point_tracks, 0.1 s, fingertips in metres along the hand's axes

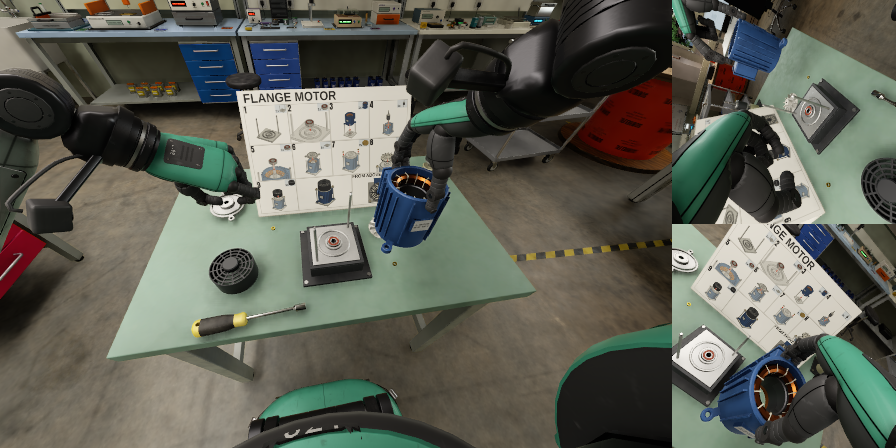R 122 -65 342, 0 66 75, -26 -73 63, 85, tips 17 -3 125, 24 96 125, 6 98 125, -10 43 56, -22 42 51. L -179 -37 389, -5 32 95, -100 4 -6, 12, tips 17 -28 106, 18 -66 108, 7 -44 74, -10 -40 66, -21 -39 60. Base. Head -9 42. Camera 493, 2 -65 -76
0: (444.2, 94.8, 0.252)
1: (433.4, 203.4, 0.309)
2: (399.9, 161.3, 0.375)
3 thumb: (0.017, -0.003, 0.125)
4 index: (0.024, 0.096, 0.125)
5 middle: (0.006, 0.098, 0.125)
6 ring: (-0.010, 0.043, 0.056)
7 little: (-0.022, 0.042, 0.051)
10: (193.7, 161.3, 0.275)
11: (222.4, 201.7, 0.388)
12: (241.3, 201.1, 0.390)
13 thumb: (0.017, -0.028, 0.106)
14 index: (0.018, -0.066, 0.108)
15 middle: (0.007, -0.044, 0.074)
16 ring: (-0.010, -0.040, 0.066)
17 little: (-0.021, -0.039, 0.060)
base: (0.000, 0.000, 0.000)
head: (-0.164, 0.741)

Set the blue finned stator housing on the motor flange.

0: (404.0, 72.6, 0.246)
1: (396.2, 184.2, 0.308)
2: (374.2, 149.3, 0.365)
3 thumb: (0.018, 0.043, 0.121)
4 index: (0.021, 0.072, 0.126)
5 middle: (0.007, 0.074, 0.123)
6 ring: (-0.010, 0.044, 0.055)
7 little: (-0.021, 0.042, 0.051)
10: (192.5, 161.5, 0.275)
11: (221.7, 201.8, 0.387)
12: (240.7, 201.2, 0.389)
13 thumb: (0.017, -0.027, 0.107)
15 middle: (0.006, -0.044, 0.074)
17 little: (-0.021, -0.039, 0.059)
